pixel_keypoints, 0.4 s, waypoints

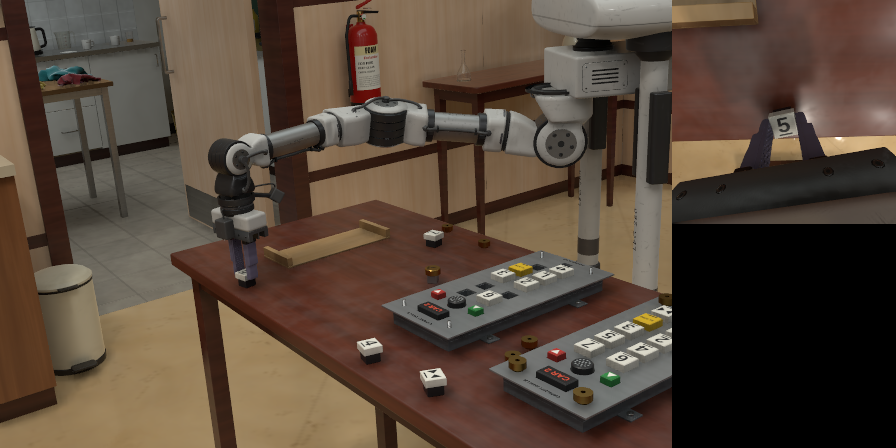R -174 89 1590, 9 95 30, 70 16 -70, 29. Base. Camera 585, -8 -95 -30

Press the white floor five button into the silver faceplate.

R400459494401545493415551496 B500500500
